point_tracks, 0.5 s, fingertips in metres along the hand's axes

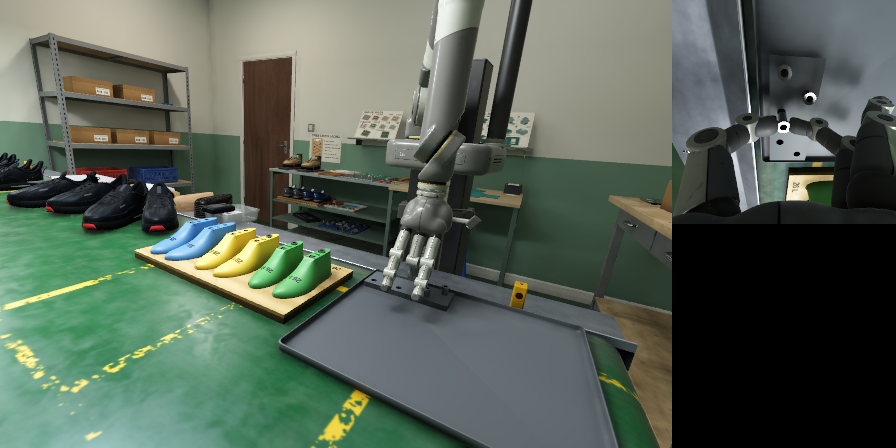R 182 114 691, -9 97 21, -51 14 -85, 11, tips 0 -19 157, 30 113 167, 0 15 158, -30 115 164. Base. Camera 317, 7 -96 -26
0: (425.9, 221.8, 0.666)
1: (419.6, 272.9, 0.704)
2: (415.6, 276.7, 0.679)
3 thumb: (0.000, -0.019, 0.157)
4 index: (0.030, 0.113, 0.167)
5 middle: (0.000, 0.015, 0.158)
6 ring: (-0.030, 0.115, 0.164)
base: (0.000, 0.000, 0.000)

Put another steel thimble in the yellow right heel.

0: (406.9, 185.8, 0.662)
1: (400.8, 239.5, 0.696)
2: (397.7, 241.2, 0.679)
3 thumb: (0.000, -0.013, 0.155)
4 index: (0.030, 0.108, 0.170)
5 middle: (0.000, 0.004, 0.154)
6 ring: (-0.030, 0.100, 0.174)
